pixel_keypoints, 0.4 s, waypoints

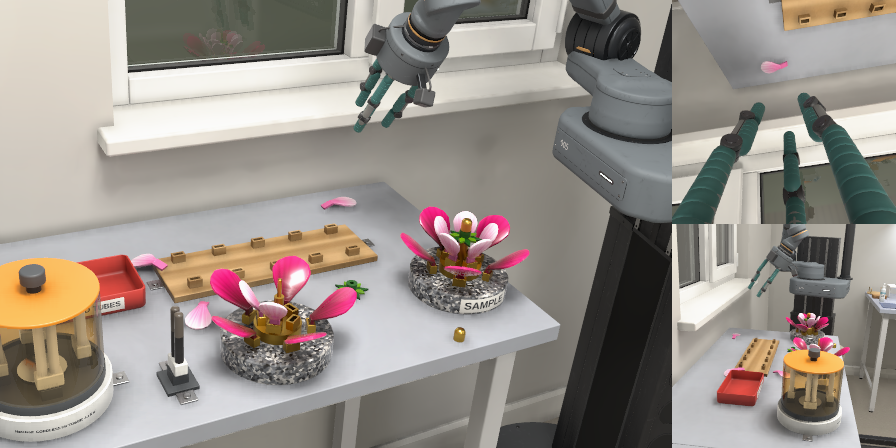R 58 -186 1470, -36 50 79, -52 59 -61, 50. Base. Camera 746, 7 -88 -47

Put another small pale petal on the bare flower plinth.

R575298539553351532540373541 B500500500
